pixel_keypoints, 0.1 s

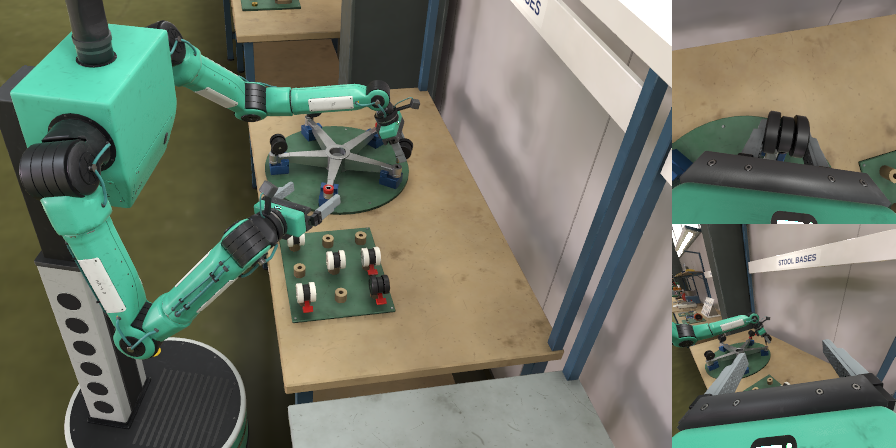R -51 -61 1423, 57 -47 67, 82 24 -52, 110. L 206 -215 2076, 41 75 52, -23 64 -74, 45. Base. Camera 1329, 3 -75 -66

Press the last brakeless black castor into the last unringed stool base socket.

R439495500451445500500465500 L552349504564404507568391501 B500500500
